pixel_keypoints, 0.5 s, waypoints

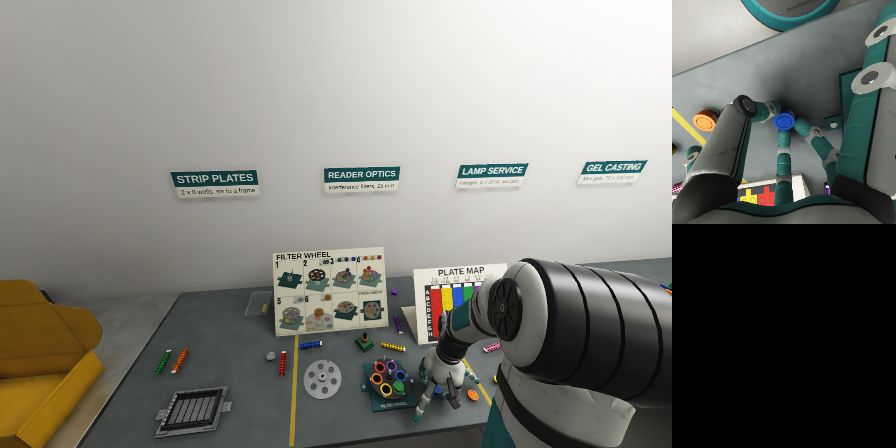R 294 476 679, 0 89 45, -41 -41 82, 26, tips 0 -20 147, 113 -37 129, 12 17 147, -13 17 147, -113 -37 129. Base. Head -6 27. Camera 1602, 0 -89 -45

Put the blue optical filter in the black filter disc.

R609699493603746505596732482t500520488i491503507m490486490r510486490l509503508 B500500500
